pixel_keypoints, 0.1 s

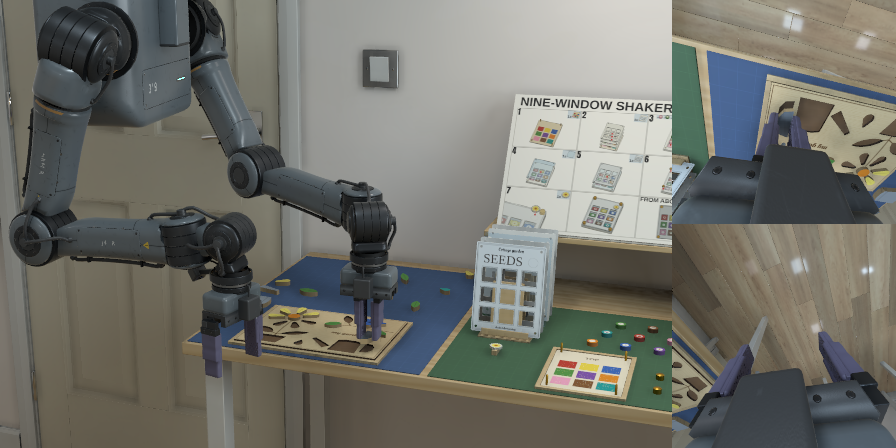R -168 222 1696, 1 96 26, -55 22 -81, 94. L 60 197 1877, 1 96 26, -95 -8 31, 18. Base. Camera 720, 0 -97 -26

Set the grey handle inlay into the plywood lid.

R395596500 L531569498526662497537664500
